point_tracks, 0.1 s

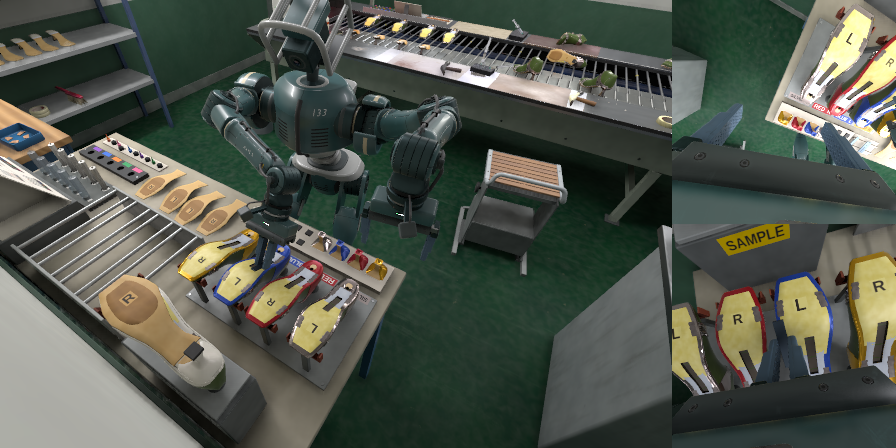R -175 91 780, -29 90 32, -85 -40 34, 12. L 116 41 646, -3 69 72, -94 -27 22, 110. Base. Camera 1620, 3 -69 -72
0: (273.5, 215.6, 0.741)
1: (267.3, 263.9, 0.774)
2: (256.9, 258.0, 0.785)
10: (404.0, 198.7, 0.559)
11: (362.0, 234.4, 0.660)
12: (425.8, 252.9, 0.631)
base: (0.000, 0.000, 0.000)

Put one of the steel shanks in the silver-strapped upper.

0: (273.8, 215.7, 0.741)
1: (265.5, 262.8, 0.776)
2: (259.1, 259.2, 0.783)
10: (404.5, 198.9, 0.559)
11: (362.4, 234.5, 0.660)
12: (426.1, 253.1, 0.631)
base: (0.000, 0.022, 0.000)
